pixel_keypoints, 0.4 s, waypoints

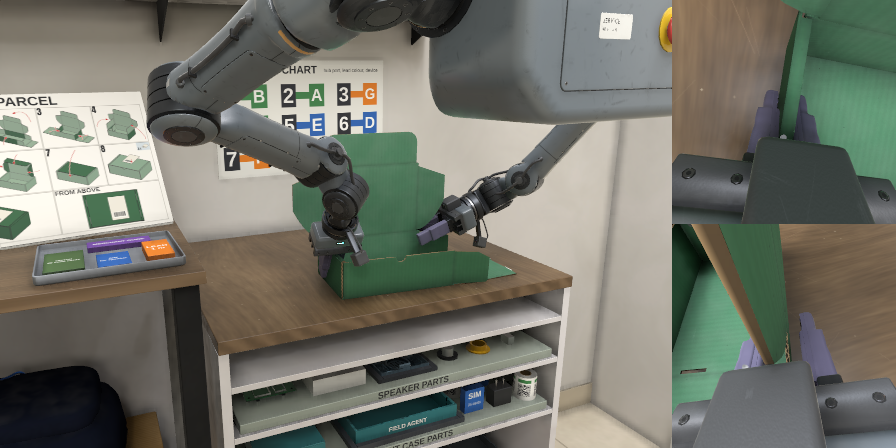R 189 25 1281, -88 45 -17, -33 -30 89, 30. L -15 92 1163, -16 68 71, 95 -9 30, 13. Base. Camera 414, -1 -97 -25

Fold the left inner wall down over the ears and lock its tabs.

R643476511603512522598509501 L501506500496563498487565502
